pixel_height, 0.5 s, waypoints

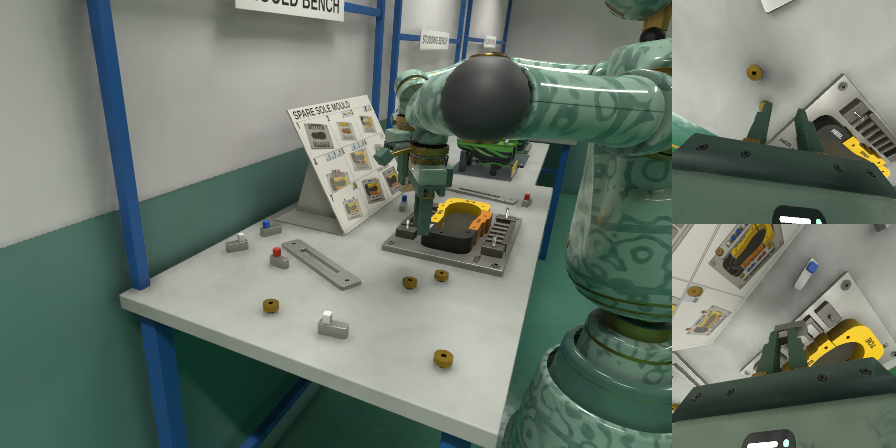R 179 300 1075, 0 100 0, 87 0 50, 12. L 168 308 787, 0 100 1, -1 -1 100, 33. Base. Camera 409, 1 37 93, 100 -3 0

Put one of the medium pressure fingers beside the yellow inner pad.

R417178112500571499488 L374248100499422500500
